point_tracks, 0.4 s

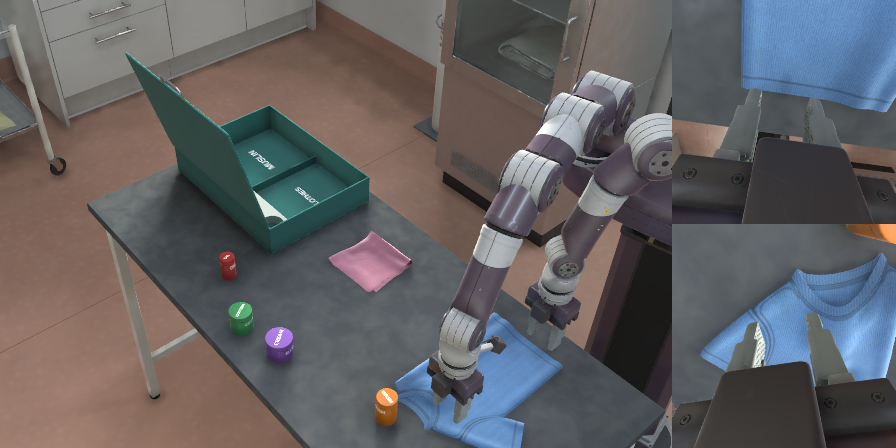R 216 343 1493, 0 74 67, -63 -52 58, 42. L 427 228 1621, 0 75 66, -63 -51 58, 42. Base. Camera 1317, 0 -75 -66
0: (455.6, 365.6, 1.412)
1: (461.2, 415.9, 1.475)
2: (437.6, 394.2, 1.511)
10: (553.9, 293.8, 1.542)
11: (531.3, 325.2, 1.639)
12: (555.2, 343.3, 1.603)
base: (0.000, 0.000, 0.000)

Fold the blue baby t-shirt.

0: (455.5, 371.0, 1.423)
1: (461.1, 420.7, 1.486)
2: (437.7, 399.1, 1.522)
10: (552.0, 298.8, 1.552)
11: (529.7, 329.7, 1.650)
12: (553.4, 347.8, 1.614)
